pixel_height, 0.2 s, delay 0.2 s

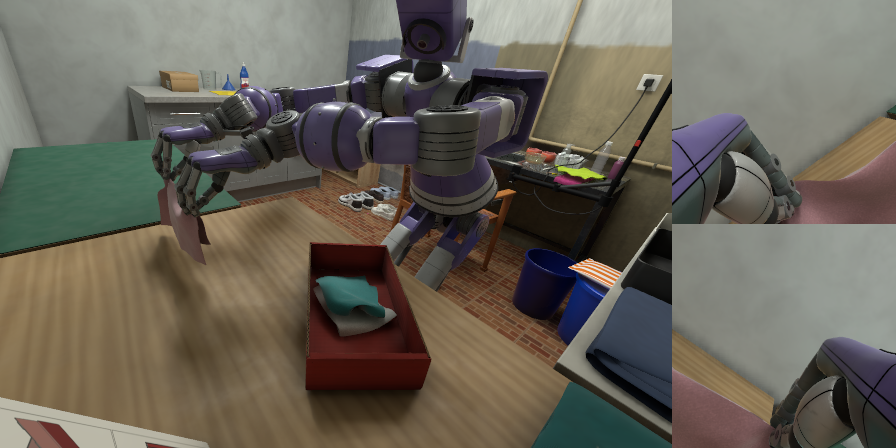R -358 255 669, -35 89 -30, -68 -46 -57, 0, tips 12 37 125, 18 50 125, 5 49 125, -12 47 122. L -242 254 519, -39 88 -26, 73 47 50, 0, tips 12 -43 123, 22 -46 124, 4 -55 128, -13 -47 122. Base. Camera 406, 4 46 89, 100 -8 0

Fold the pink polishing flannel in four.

Rt505521493i501487495m500497499r500500500 L192204152t505487495i498507497m500509495r500500500 B500500500
